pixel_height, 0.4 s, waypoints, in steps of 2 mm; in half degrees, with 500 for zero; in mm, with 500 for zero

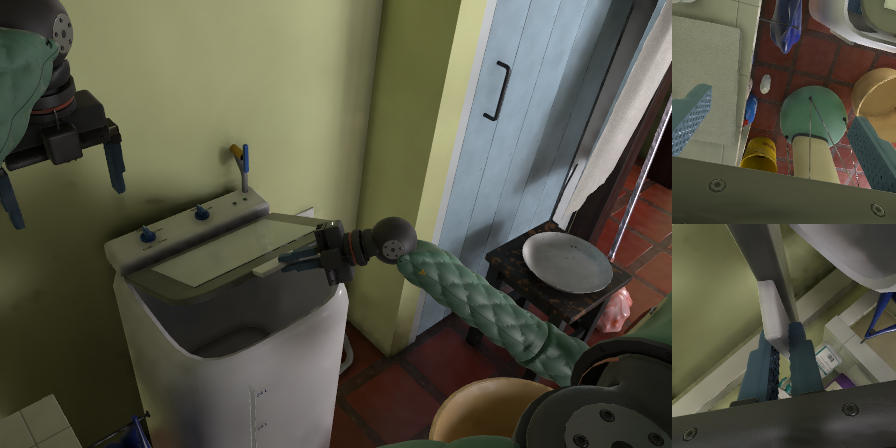R -38 795 834, -94 35 2, 32 87 -38, 10. L -287 458 572, 0 100 0, 77 0 64, 110. Camera 1783, 5 64 77, 100 -7 0

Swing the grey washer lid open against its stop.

R266211535474501479490 L068197663
